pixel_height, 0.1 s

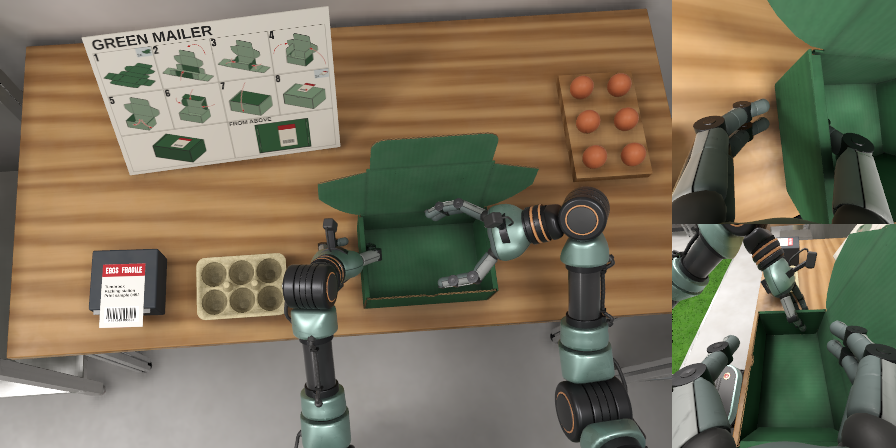R 175 1144 304, -85 53 -8, -10 0 100, 100, tips 0 -59 145, 12 58 147, -12 58 147. L 36 1276 336, 32 82 48, 94 -32 -9, 32, tips 0 25 145, 12 -24 146, -12 -24 146. Base. Camera 1322, 0 96 29, 100 0 0

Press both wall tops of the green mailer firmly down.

R441246178500500500499t500501500i500500500m500501500 L356247047500500500499t500500500i500500500m500501500 B500500500
